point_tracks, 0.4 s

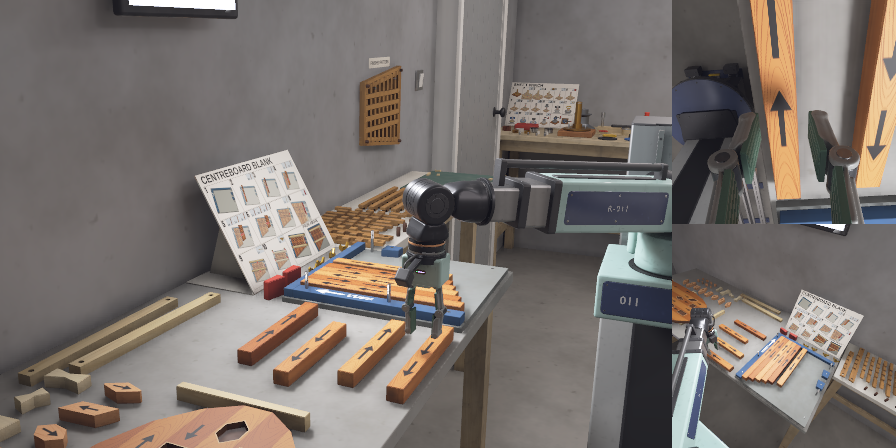R 155 181 1283, 0 97 26, -89 -12 44, 36. Base. Camera 1440, 0 -97 -26
0: (425.0, 260.8, 1.251)
1: (437.6, 328.2, 1.271)
2: (408.0, 322.4, 1.295)
base: (0.000, 0.000, 0.000)

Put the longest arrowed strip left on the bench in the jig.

0: (424.9, 270.3, 1.248)
1: (438.0, 337.6, 1.267)
2: (408.1, 332.1, 1.291)
